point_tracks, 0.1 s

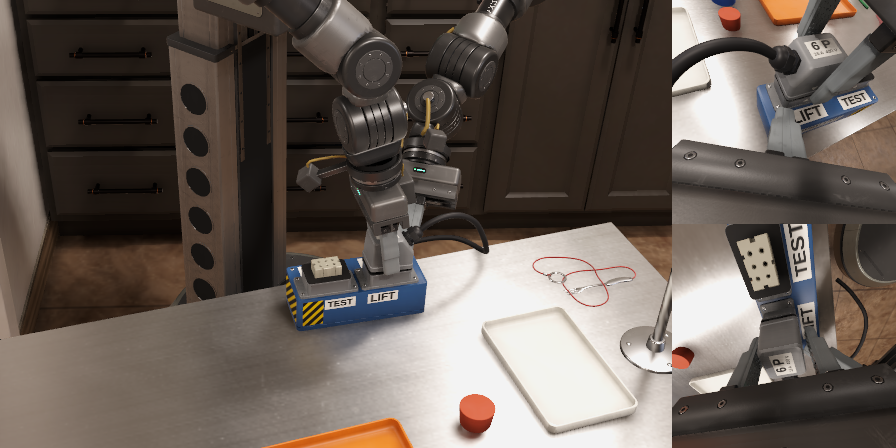R 64 37 1367, 11 79 61, -26 -57 78, 50. L 95 33 1421, -22 94 -27, -97 -18 19, 0. Camera 927, 3 -81 -59
0: (375.2, 176.9, 1.294)
1: (391.2, 266.4, 1.340)
2: (375.7, 235.3, 1.394)
10: (421.5, 166.3, 1.453)
11: (396.8, 245.4, 1.423)
12: (411.0, 248.0, 1.419)

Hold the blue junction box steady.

0: (385.6, 181.4, 1.297)
1: (398.1, 271.0, 1.343)
2: (382.8, 239.2, 1.397)
10: (421.9, 176.7, 1.460)
11: (397.6, 256.6, 1.435)
12: (411.7, 259.2, 1.431)
